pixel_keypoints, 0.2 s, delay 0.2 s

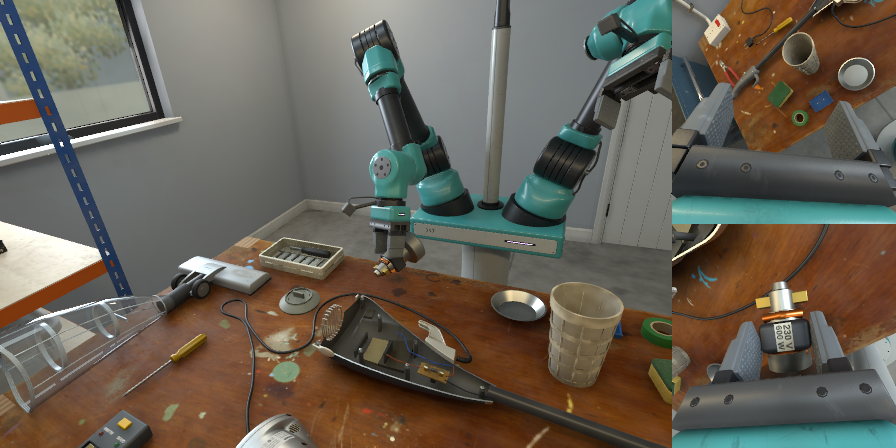R 121 61 872, -4 100 8, -40 -9 91, 50. L 486 -194 609, -40 89 -24, -21 17 96, 94. Camera 540, -11 -90 -41

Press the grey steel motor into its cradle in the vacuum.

R549451468549533469553528464 L809237500
